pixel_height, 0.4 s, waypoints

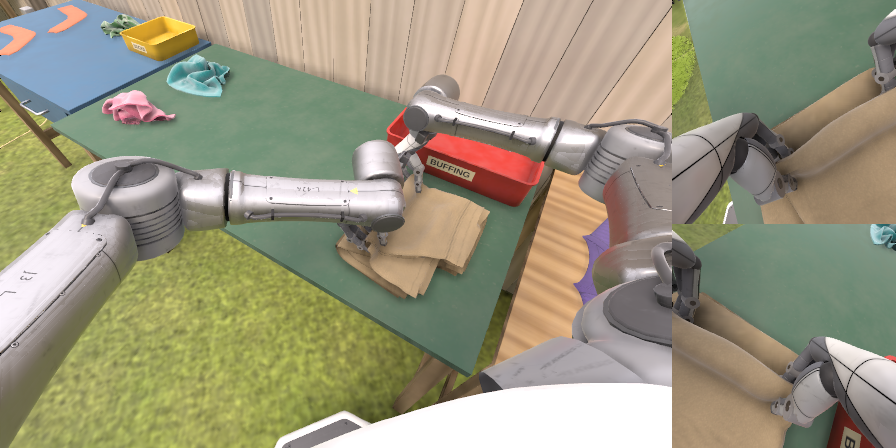R 191 578 573, 36 87 -33, -74 48 47, 6, tips 15 32 135, 24 54 136, 8 55 136, -12 52 132. L 87 577 412, 45 87 -19, 74 -49 -47, 8, tips 15 -31 134, 30 -54 135, 8 -56 136, -12 -54 132. Base. Head -20 52. Camera 629, 0 79 62, 100 0 0

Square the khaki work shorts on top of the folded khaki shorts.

R410185058494500490494t505538485i496479490m497487494r500495497 L374236059494500491492t505462485i491518492m498514494r500505497
